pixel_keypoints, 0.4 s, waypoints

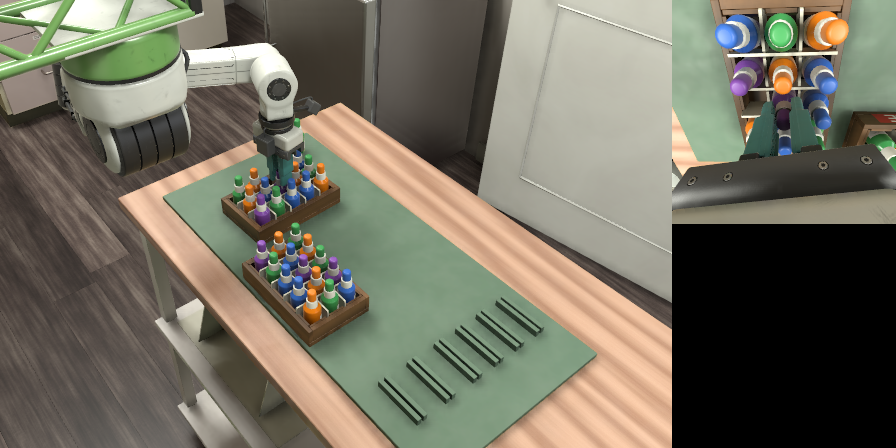R -114 -100 1436, 0 74 67, 76 43 -48, 18. Base. Camera 992, 0 -74 -67

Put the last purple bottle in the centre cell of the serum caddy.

R441355501436421503453435499 B500500500
